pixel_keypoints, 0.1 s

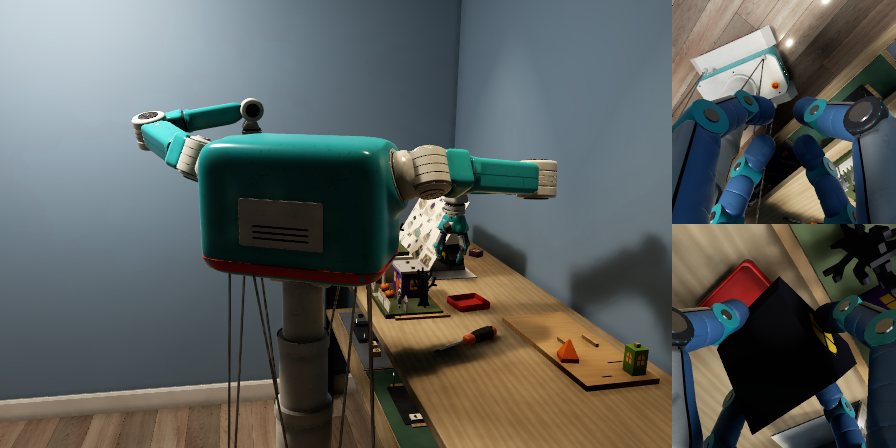R 336 94 1751, -1 97 23, -38 -22 90, 57, tips 0 -35 123, 31 0 123, 0 35 123, -25 0 123. L -251 -127 1823, -1 97 23, -8 -23 97, 20, tips 0 17 123, 17 0 123, 0 -17 123, -17 0 123. Base. Camera 658, 0 -97 -23

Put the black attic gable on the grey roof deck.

R599479525602542529593534521t500511497i484500495m500484496r514500495 L416376500417433502416437498i500500500m500500499r499500500 B500500500
